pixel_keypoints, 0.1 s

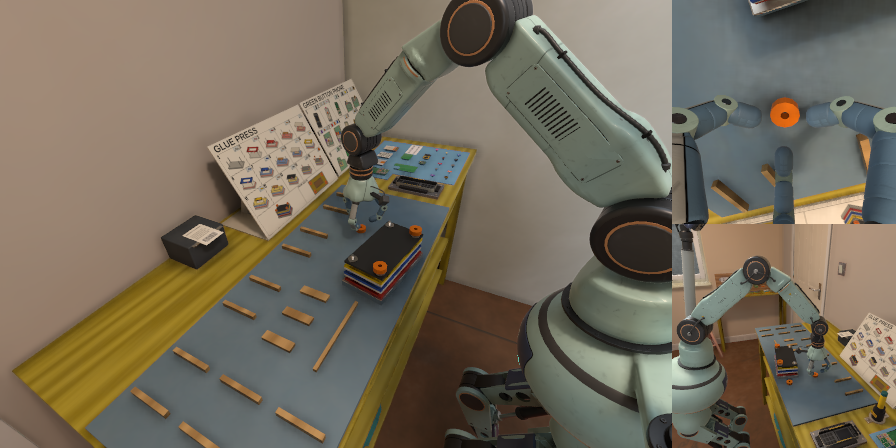R 71 -5 924, 4 81 58, -99 9 -6, 43, tips 0 -30 132, 26 14 132, -26 15 133. Base. Camera 575, -5 -82 -58

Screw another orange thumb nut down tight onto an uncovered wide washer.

R524449511536501511512505510t500500500i500500500m500500500
